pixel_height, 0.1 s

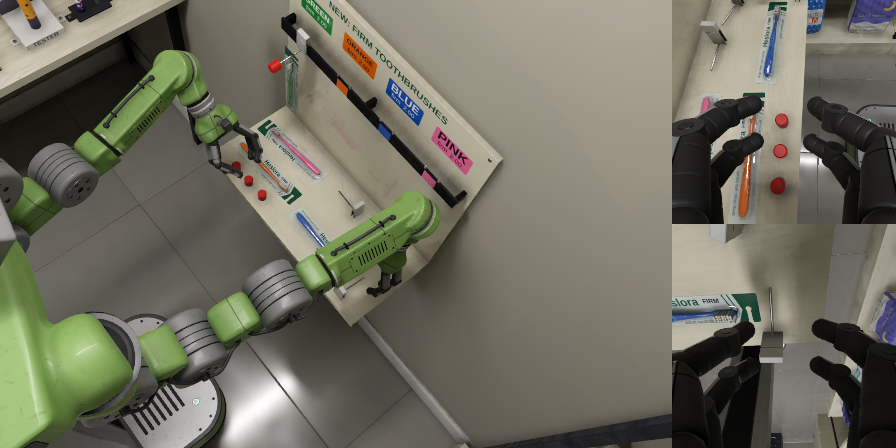R 197 1300 433, -23 96 -17, 60 0 -80, 46, tips 18 -31 147, 18 31 147, -18 31 147, -18 -31 147. L -89 1250 674, 54 72 -44, -72 12 -68, 36, tips 18 26 147, 18 -26 147, -18 -26 147, -18 26 147. Base. Camera 1389, 9 92 39, 100 -10 0

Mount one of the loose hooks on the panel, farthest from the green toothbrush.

R367277084511488498499t500501500i500500500m500500500r500500500 L243162139500500500501t500499500i500500500m500500500r500500500 B500500500
